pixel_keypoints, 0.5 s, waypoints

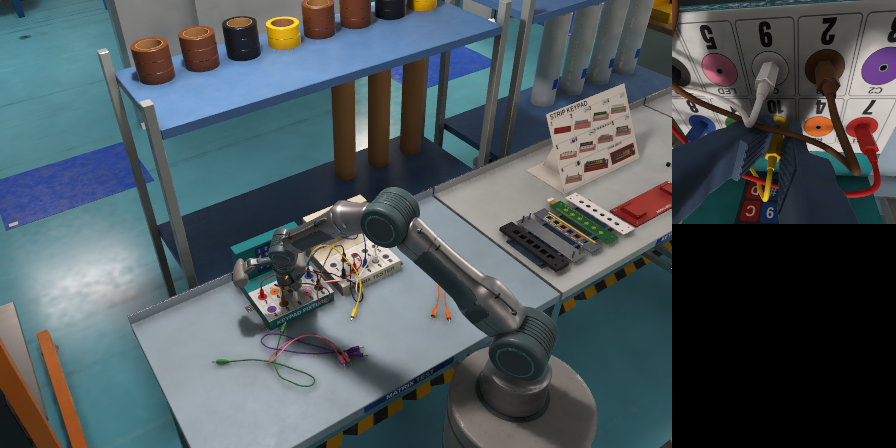R -156 179 1833, -8 48 87, -97 15 -17, 10. Base. Camera 1347, -3 -78 -63

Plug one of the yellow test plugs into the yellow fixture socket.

R448566504455589504440592503 B500500500
